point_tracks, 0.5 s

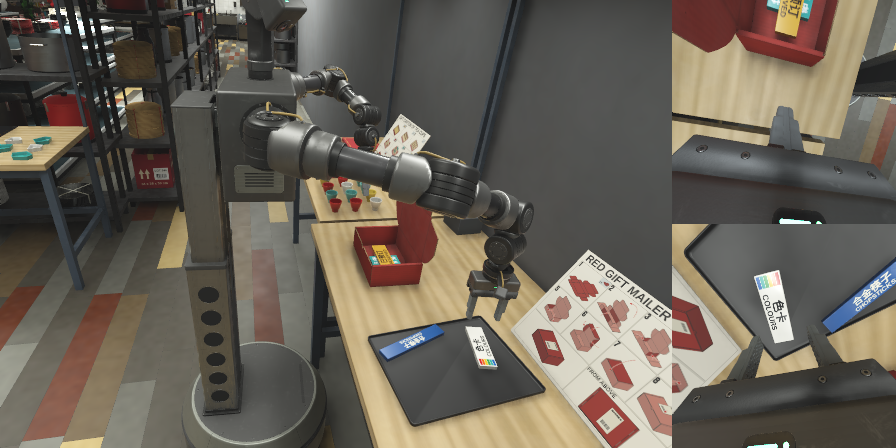R 379 232 1033, -6 87 48, -100 -7 -1, 62. L 114 -119 1533, 0 99 16, -98 3 -18, 0. Base. Camera 787, 6 -88 -48
0: (494.6, 275.6, 0.974)
1: (498.5, 314.4, 1.033)
2: (466.7, 312.4, 1.032)
10: (365.3, 160.0, 1.514)
11: (362.3, 191.9, 1.531)
12: (367.4, 191.8, 1.535)
base: (0.000, 0.000, 0.000)

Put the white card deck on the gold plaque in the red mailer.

0: (500.2, 277.8, 0.968)
1: (504.5, 316.9, 1.026)
2: (472.4, 315.1, 1.025)
10: (365.2, 160.0, 1.515)
11: (362.3, 191.9, 1.532)
12: (367.3, 191.8, 1.536)
